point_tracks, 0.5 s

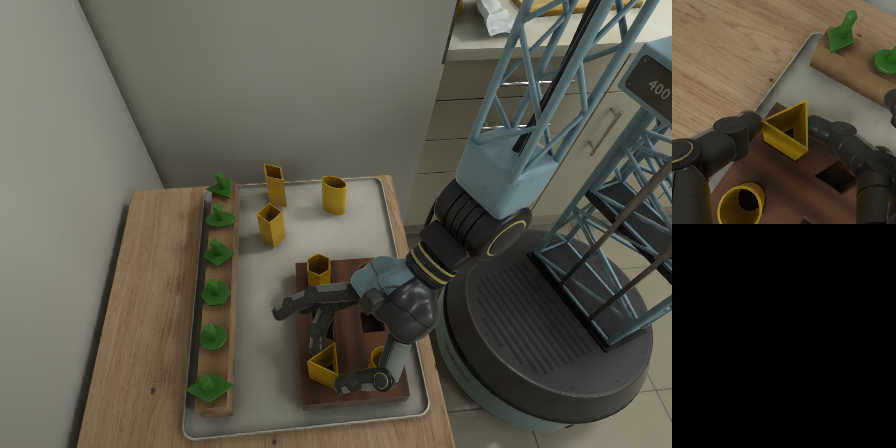R -3 187 597, -62 72 31, -58 -69 43, 36, tips 0 -31 176, 30 94 176, 0 28 178, -30 97 176. Camera 709, 2 -58 -81
0: (391.4, 302.0, 0.560)
1: (345.1, 377.2, 0.585)
2: (321.5, 343.3, 0.610)
3: (0.000, -0.031, 0.176)
4: (0.030, 0.094, 0.176)
5: (0.000, 0.028, 0.178)
6: (-0.030, 0.097, 0.176)

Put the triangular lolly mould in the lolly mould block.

0: (389.6, 309.9, 0.579)
1: (341.6, 377.9, 0.607)
2: (324.9, 353.6, 0.625)
3: (0.000, -0.026, 0.175)
5: (0.000, 0.020, 0.176)
